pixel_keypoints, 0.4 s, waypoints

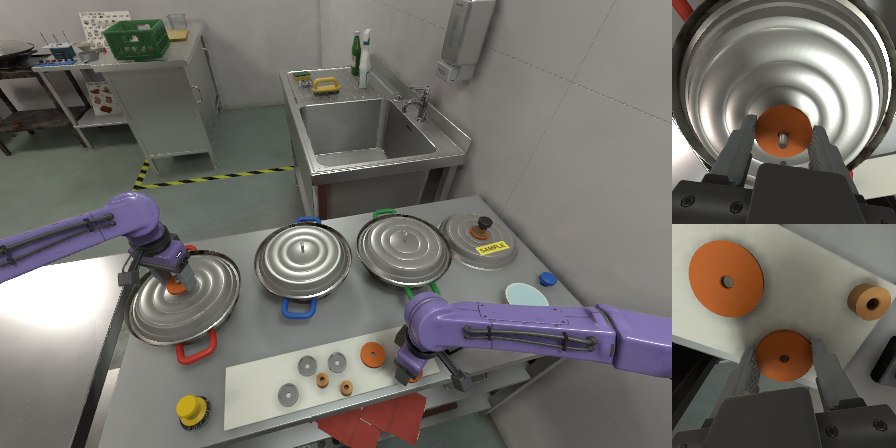R 161 310 627, 0 72 70, 68 -51 53, 53. L -363 131 663, 0 72 70, 98 15 -16, 53. Base. Camera 682, 0 -72 -70

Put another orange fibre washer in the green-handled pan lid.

R588627485567685491583653484 L323538518362595514327584518 B500500500
